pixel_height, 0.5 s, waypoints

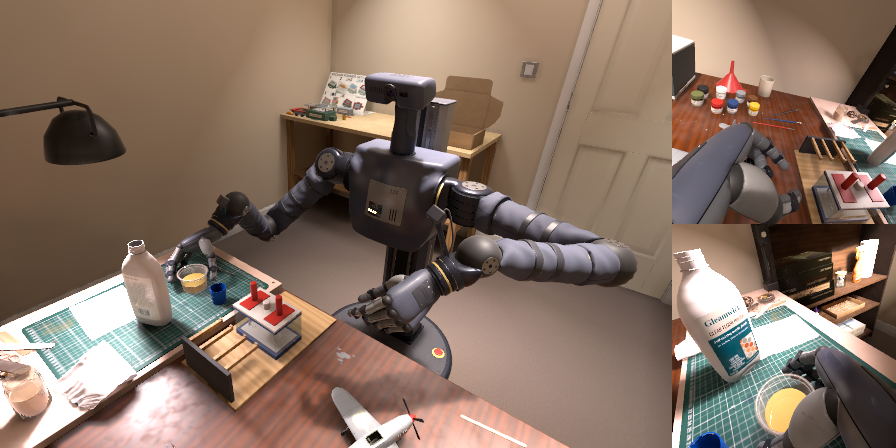R -340 554 746, 10 71 -70, -99 0 -14, 84, tips 15 -2 124, 21 96 125, 4 97 125, -12 97 122, -28 96 107. L 58 429 509, -73 58 37, 46 1 89, 14, tips 15 -26 124, 15 -67 126, 6 -44 74, -10 -40 66, -22 -39 59. Base. Camera 593, 2 47 89, 100 -4 0

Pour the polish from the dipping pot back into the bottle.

R191276039499500500486t500508500i500491500m500493500r500493500l500493502 L359304163500499499499t500501500i500500499m500500500r500500500l501500500 B500500500
